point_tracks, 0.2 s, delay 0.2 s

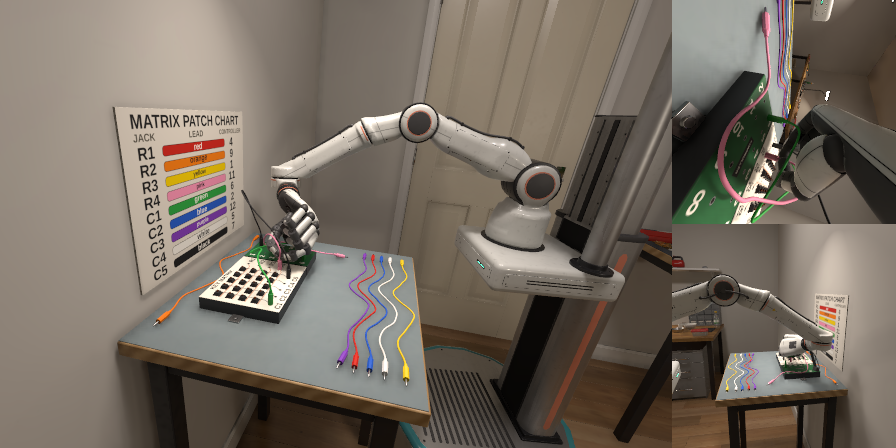R -139 81 756, -42 71 -57, 90 21 -39, 0, tips 22 58 159, 26 76 162, 9 62 92, -14 58 83, -31 58 75. Base. Camera 413, 9 -94 -34
0: (301.9, 221.6, 0.825)
1: (275.3, 254.9, 0.760)
2: (281.9, 257.0, 0.753)
3: (0.022, 0.058, 0.159)
4: (0.026, 0.076, 0.162)
5: (0.009, 0.062, 0.092)
6: (-0.014, 0.058, 0.083)
7: (-0.031, 0.058, 0.075)
base: (0.000, 0.000, 0.000)

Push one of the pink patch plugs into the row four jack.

0: (303.8, 207.4, 0.818)
1: (269.4, 238.2, 0.766)
2: (292.4, 245.1, 0.740)
3: (0.021, 0.019, 0.177)
4: (0.021, 0.115, 0.178)
5: (0.008, 0.062, 0.105)
6: (-0.014, 0.057, 0.093)
7: (-0.030, 0.055, 0.084)
base: (0.000, 0.000, 0.001)
